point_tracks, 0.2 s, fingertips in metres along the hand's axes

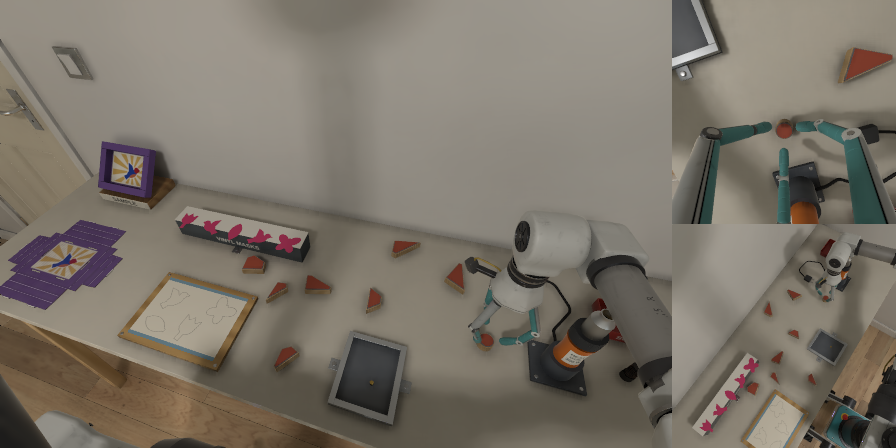R 319 226 701, 3 70 71, 91 -32 27, 43, tips 0 -28 200, 24 14 200, -24 14 200. Base. Camera 721, -4 -70 -71
0: (507.8, 300.5, 0.616)
1: (476.5, 337.9, 0.692)
2: (500.2, 325.7, 0.710)
3 thumb: (0.000, -0.028, 0.200)
4 index: (0.024, 0.014, 0.200)
5 middle: (-0.024, 0.014, 0.200)
base: (0.000, 0.000, 0.000)

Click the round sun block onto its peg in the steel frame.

0: (507.3, 301.0, 0.617)
1: (476.3, 338.2, 0.694)
2: (500.0, 325.9, 0.711)
